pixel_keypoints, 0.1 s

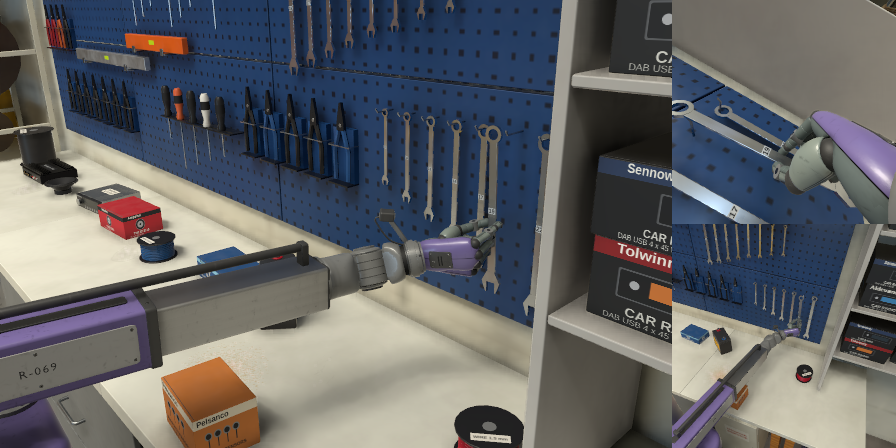R 273 2 1112, 74 -46 49, 64 25 -73, 0, tips 15 38 121, 16 63 122, 7 32 70, -8 28 65, -17 31 56. Camera 1646, -3 -94 -35

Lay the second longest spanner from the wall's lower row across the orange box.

R597555479634506487647511483t503516493i503483495m500500500r500500498l501500501
